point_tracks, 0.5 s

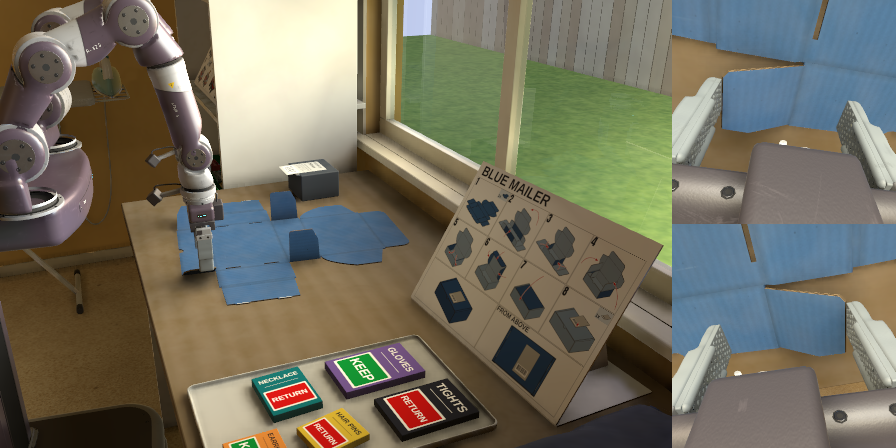R -277 61 1419, 0 90 43, 27 41 -87, 94. L -347 -42 1663, 3 93 36, 26 34 -90, 94. Base. Camera 667, -1 -92 -39
0: (198.1, 199.7, 1.367)
1: (200.4, 240.4, 1.469)
2: (205.6, 265.0, 1.369)
10: (188.5, 158.8, 1.620)
11: (195.5, 213.7, 1.611)
12: (192.3, 199.0, 1.714)
base: (0.000, 0.000, 0.000)

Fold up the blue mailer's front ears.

0: (199.9, 182.7, 1.363)
1: (197.8, 212.7, 1.475)
2: (202.6, 242.7, 1.406)
10: (190.2, 145.9, 1.601)
11: (195.3, 196.8, 1.564)
12: (192.8, 196.3, 1.656)
